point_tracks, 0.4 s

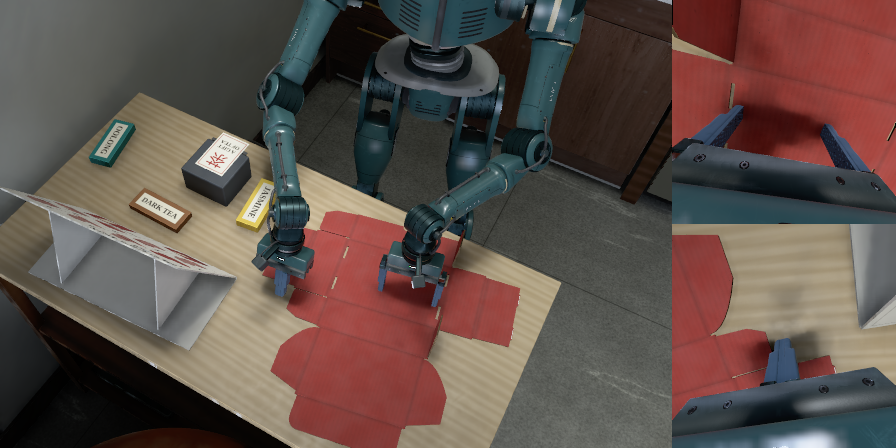R -118 139 1472, -14 77 62, -92 -34 21, 0. L 156 147 1482, -7 71 70, -95 -26 17, 108. Base. Camera 1314, 1 -57 -82
0: (285.4, 245.9, 1.398)
1: (284.2, 289.6, 1.470)
2: (275.8, 286.3, 1.474)
10: (416.0, 253.5, 1.398)
11: (378.7, 283.0, 1.492)
12: (436.3, 299.6, 1.471)
base: (0.000, 0.000, 0.000)

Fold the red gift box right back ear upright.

0: (286.0, 250.8, 1.411)
1: (284.8, 293.8, 1.483)
2: (276.4, 290.5, 1.487)
10: (416.3, 256.0, 1.404)
11: (378.7, 284.8, 1.499)
12: (435.9, 301.6, 1.478)
